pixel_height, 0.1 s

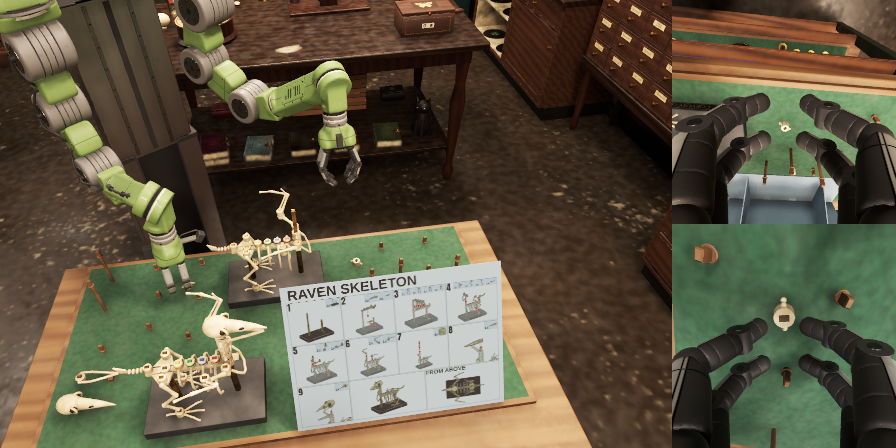R -434 932 801, -5 100 -3, 44 0 -90, 25, tips 19 -21 146, 18 21 147, -18 21 147, -18 -21 147. L -21 797 1024, 4 98 -20, 98 0 19, 24, tips 18 20 147, 18 -20 146, -18 -19 146, -18 19 146. Base. Camera 979, -3 69 73, 100 4 0

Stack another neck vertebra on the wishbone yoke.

R177280044500500500501i500500500m500500500r500501500 L339177182500500500501i500500500m500500500r500500500 B500500500
